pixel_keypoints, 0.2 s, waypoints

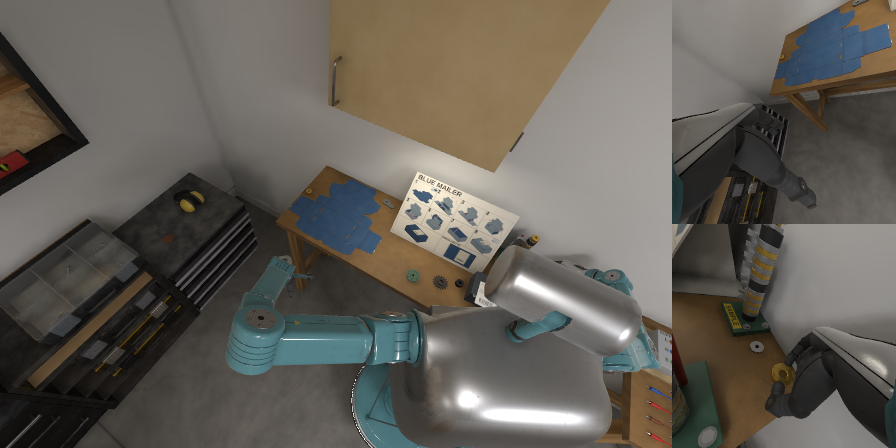R 896 223 1243, -29 56 78, -8 -82 56, 17, tips 17 24 107, 17 67 108, 7 45 63. L -163 190 1025, -1 70 72, 22 70 -68, 96, tips 15 12 123, 21 -106 124, 4 -106 125. Base. Camera 1149, 4 -57 -82

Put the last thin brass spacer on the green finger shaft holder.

R749555453722579460720571454t500507497i501491496m500500500 L448549500 B500500500
